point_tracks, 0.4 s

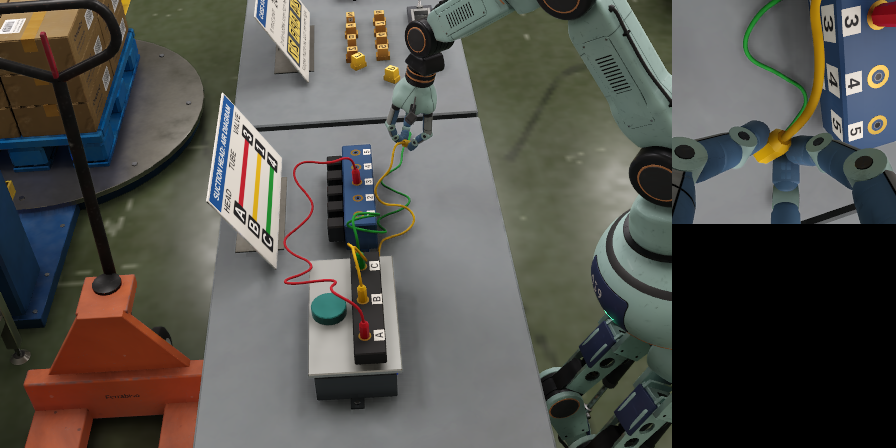R 145 -179 1910, -15 73 66, -76 -51 40, 10, tips 0 -19 148, 4 8 146, -8 6 147. Base. Camera 1266, -7 -75 -66
0: (415.2, 90.9, 1.830)
1: (409.1, 141.5, 1.904)
2: (398.0, 134.8, 1.916)
3: (0.000, -0.019, 0.148)
4: (0.004, 0.008, 0.146)
5: (-0.008, 0.006, 0.147)
base: (0.000, 0.000, 0.000)

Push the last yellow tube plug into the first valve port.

0: (418.6, 98.6, 1.800)
1: (399.5, 151.2, 1.858)
2: (393.1, 145.7, 1.868)
3: (0.000, 0.004, 0.136)
4: (-0.003, -0.008, 0.138)
5: (0.000, -0.008, 0.139)
